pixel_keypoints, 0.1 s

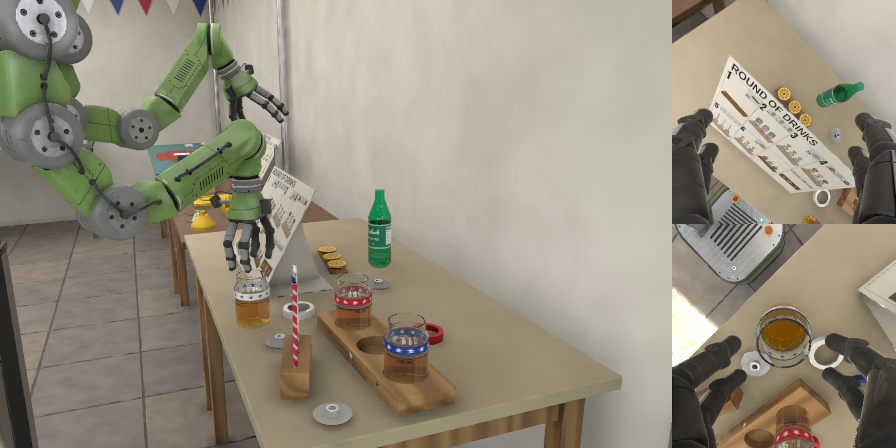R -184 75 1261, 2 97 25, 35 -24 91, 77, tips 19 -47 146, 18 46 147, -18 46 146, -18 -46 147. L -207 -283 1604, 45 74 50, 83 -14 -54, 126, tips 18 74 147, 18 -74 147, -18 -74 147, -18 74 147. Base. Camera 543, -1 -97 -25

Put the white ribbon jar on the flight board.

R410470502402560499425539504t500500500i500500500m500500500r500500500 L401290500445336500405355500r500500500 B500500500
